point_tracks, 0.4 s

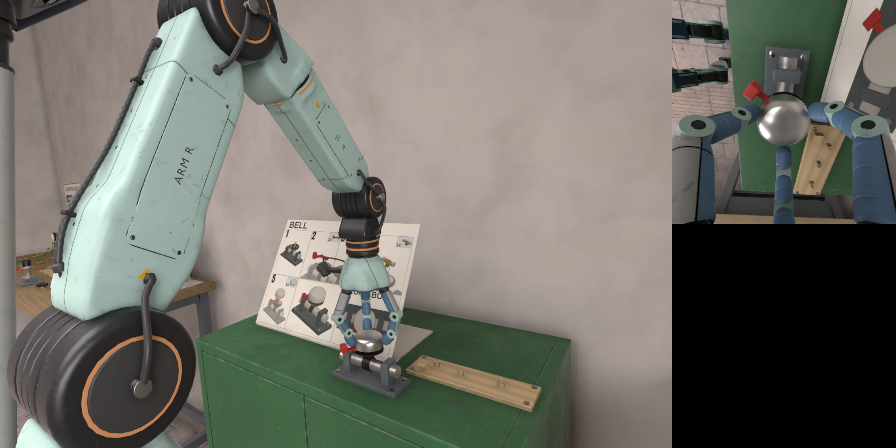R 59 202 706, 7 99 14, 89 -13 44, 56, tips 0 -35 147, 31 18 146, -31 18 146. Base. Camera 387, -7 -99 -13
0: (362.9, 269.2, 0.689)
1: (349.2, 337.5, 0.689)
2: (384.0, 327.1, 0.723)
3: (0.000, -0.035, 0.147)
4: (0.031, 0.018, 0.146)
5: (-0.031, 0.018, 0.146)
base: (0.000, 0.000, 0.000)

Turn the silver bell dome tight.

0: (363.0, 270.5, 0.689)
1: (356.1, 338.9, 0.686)
2: (377.1, 328.2, 0.725)
3: (0.000, -0.033, 0.146)
4: (0.029, 0.018, 0.147)
5: (-0.029, 0.017, 0.146)
